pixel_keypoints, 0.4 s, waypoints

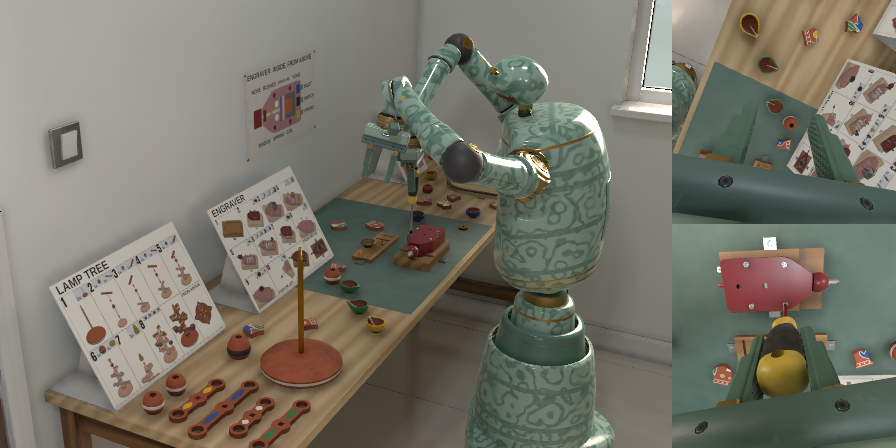R 224 -111 2534, 5 93 36, -28 36 -89, 31. L 101 -122 2178, -24 94 23, -95 -28 12, 48. Base. Camera 1079, 1 -93 -38

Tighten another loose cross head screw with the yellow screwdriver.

R576384501577443494573445507 L551357500 B500500500
